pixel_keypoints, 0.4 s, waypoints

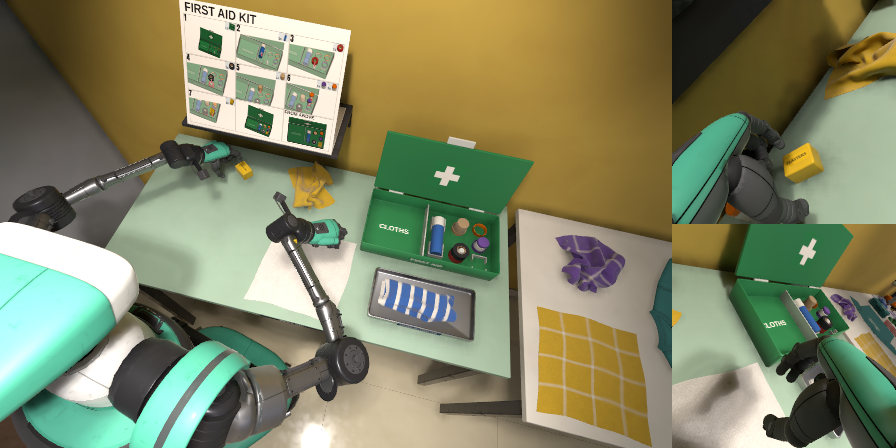R -28 48 985, 4 45 89, 93 -35 13, 46, tips 15 16 124, 24 77 125, 6 77 125, -10 40 66, -21 39 59. L -363 -197 1156, 10 34 93, -69 70 -18, 43, tips 15 -7 124, 15 -86 125, 6 -43 74, -10 -40 66, -22 -39 59. Base. Camera 1019, 5 -48 -87

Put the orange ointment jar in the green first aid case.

R487495500478530499501516501t500499500i500500500m500500500r500500500l500500500 L390382527400416527409400525t500499500i500501500m500500500r500500500l500500500
